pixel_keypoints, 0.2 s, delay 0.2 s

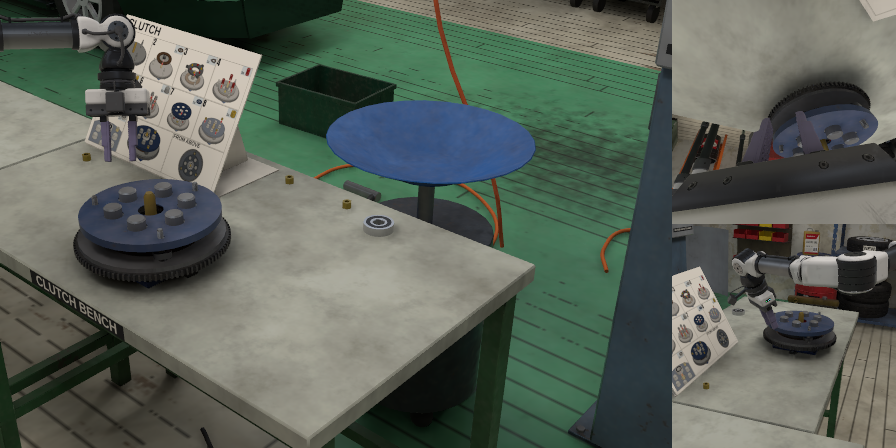R -401 -128 1674, 3 100 5, 100 -3 8, 34. Base. Camera 820, 1 -88 -48

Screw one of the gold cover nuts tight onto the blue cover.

R264285539257380550285376552 B500500500
